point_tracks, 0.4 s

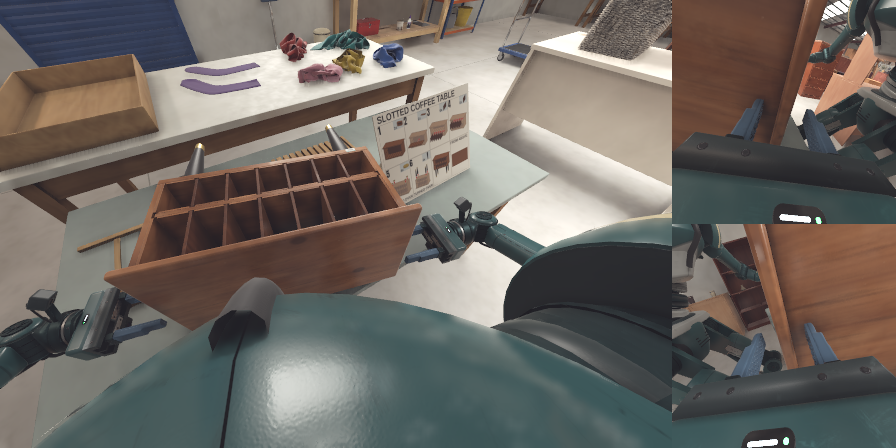R 156 53 523, -96 22 -18, -28 -73 62, 56. L -337 159 436, 96 -22 18, 28 72 -63, 56. Base. Head -17 52. Camera 580, 0 -61 -79
0: (448.3, 234.0, 0.544)
1: (410.9, 259.4, 0.499)
2: (395.5, 233.4, 0.547)
10: (87.4, 324.7, 0.414)
11: (155.2, 326.0, 0.412)
12: (163.5, 288.2, 0.460)
base: (0.000, 0.000, 0.000)
head: (-0.296, 0.909)

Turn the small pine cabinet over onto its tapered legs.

0: (447.2, 234.1, 0.544)
1: (405.8, 252.7, 0.511)
2: (398.2, 239.8, 0.534)
10: (89.5, 324.0, 0.415)
11: (159.3, 314.8, 0.425)
12: (163.2, 297.0, 0.447)
